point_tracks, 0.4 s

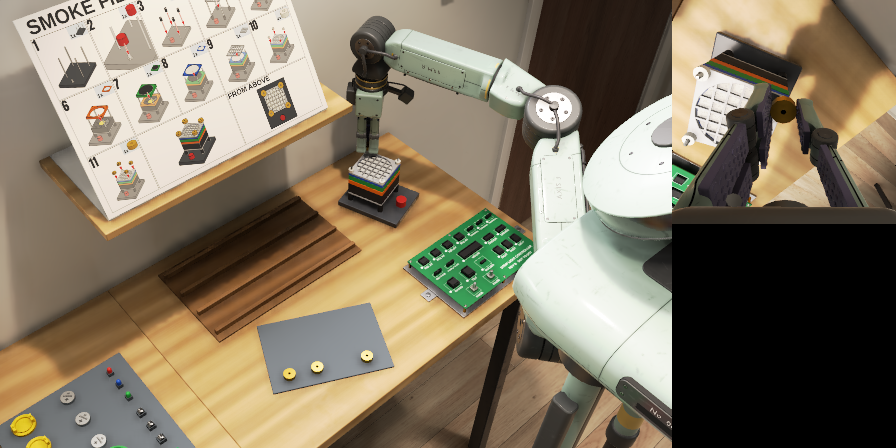R 68 -175 1626, -1 69 72, 13 -72 68, 20. Base. Camera 1164, 1 -70 -71
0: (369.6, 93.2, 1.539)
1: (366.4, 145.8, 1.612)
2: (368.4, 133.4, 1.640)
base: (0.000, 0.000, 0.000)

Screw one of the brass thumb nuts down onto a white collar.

0: (369.2, 93.5, 1.539)
1: (376.1, 146.1, 1.613)
2: (357.3, 133.6, 1.640)
